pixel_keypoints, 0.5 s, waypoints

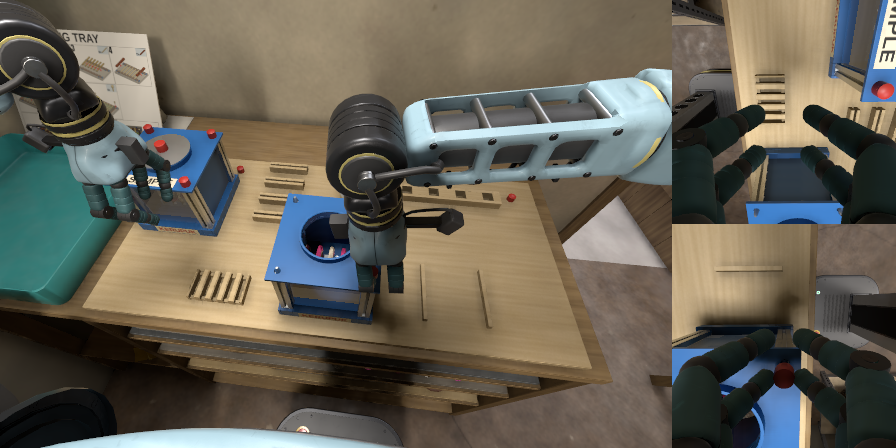R 68 66 434, 20 59 78, -12 80 -58, 13, tips 18 -14 131, 19 15 131, -19 15 131, -19 -15 131. L -282 -30 456, 0 58 81, 13 -81 58, 27, tips 19 22 131, 19 -22 131, -19 -22 131, -19 22 131. Base. Head 7 54. Camera 1457, 0 -59 -81

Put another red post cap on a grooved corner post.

R537505543545559537544593532t500500500i500500500m500494498r500507498 L261373500320450503303490497i500500500m500500500r500500500 B500500500
